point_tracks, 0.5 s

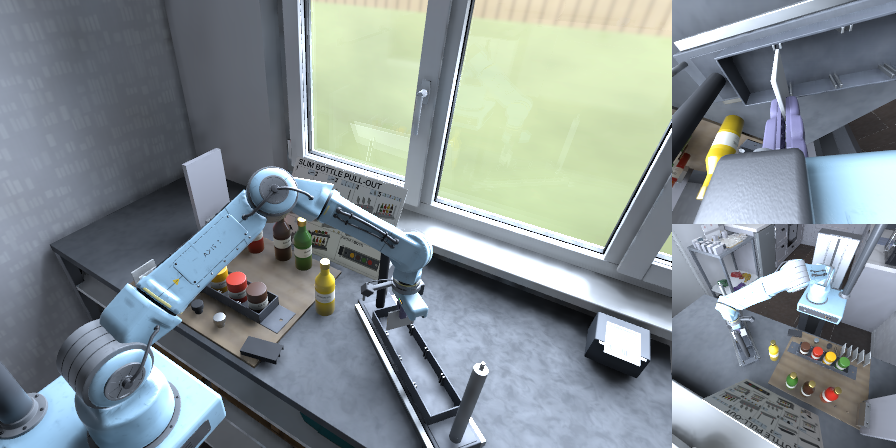R 162 217 986, -1 81 59, 32 56 -77, 2. Base. Camera 886, 1 -81 -58
0: (406.1, 275.0, 0.916)
1: (398.5, 307.2, 0.995)
2: (402.5, 313.8, 0.977)
base: (0.000, 0.000, 0.000)

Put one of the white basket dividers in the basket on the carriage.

0: (405.7, 276.6, 0.920)
1: (398.3, 308.9, 0.998)
2: (402.0, 314.8, 0.983)
